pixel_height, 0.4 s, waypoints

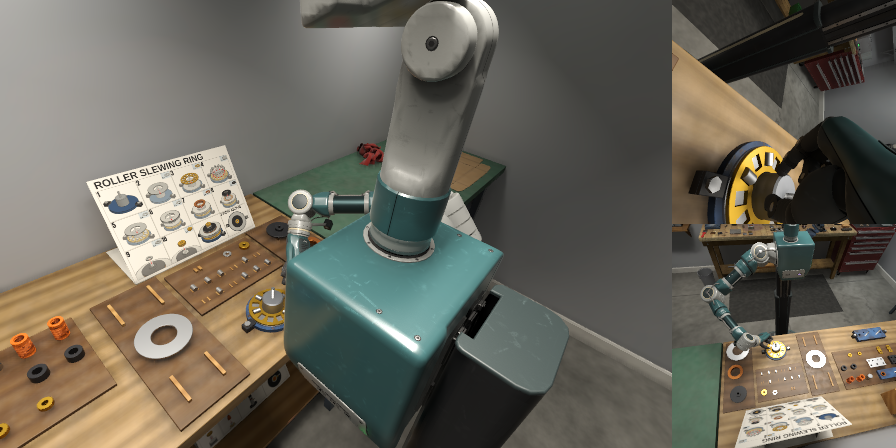R -54 684 676, -42 88 -23, 48 0 -88, 11, tips 15 29 125, 16 65 126, 6 45 70, -10 41 62, -22 40 56. Base. Camera 757, 6 57 82, 99 -11 0

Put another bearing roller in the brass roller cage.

R252277068500557500499t500500500i500500500m500499504r500499503l500499503 B500500500
